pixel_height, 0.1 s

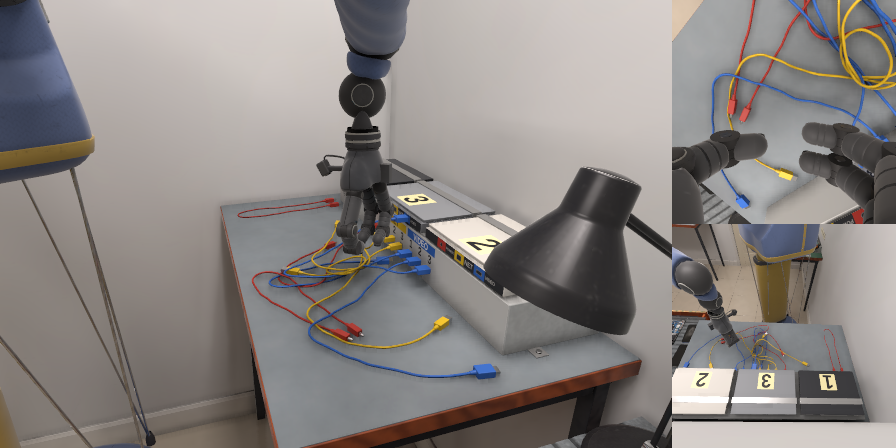R 48 336 746, 2 100 -8, 46 6 89, 30, tips 0 -27 159, 15 26 160, -15 26 160. Camera 464, 0 36 93, 100 1 0

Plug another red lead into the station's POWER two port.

R356269100498517501499t500499501i500501500m500500500
